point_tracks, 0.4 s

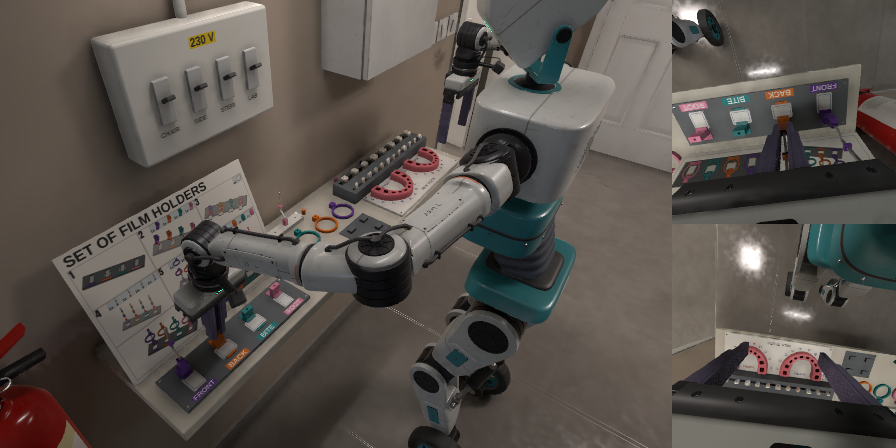R 338 -274 1256, -2 78 63, -59 50 -63, 128. L -248 218 892, -13 72 68, -59 50 -63, 11. Base. Camera 795, 2 -78 -63
0: (459.8, 88.4, 1.180)
1: (462.1, 119.7, 1.302)
2: (440.5, 138.2, 1.209)
10: (210.6, 293.3, 0.810)
11: (208.9, 333.6, 0.882)
12: (220.4, 323.9, 0.902)
base: (0.000, 0.000, 0.000)

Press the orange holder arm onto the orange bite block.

0: (459.9, 88.4, 1.180)
1: (462.1, 119.7, 1.302)
2: (440.5, 138.2, 1.209)
10: (210.7, 294.0, 0.811)
11: (206.8, 335.9, 0.880)
12: (222.5, 322.7, 0.906)
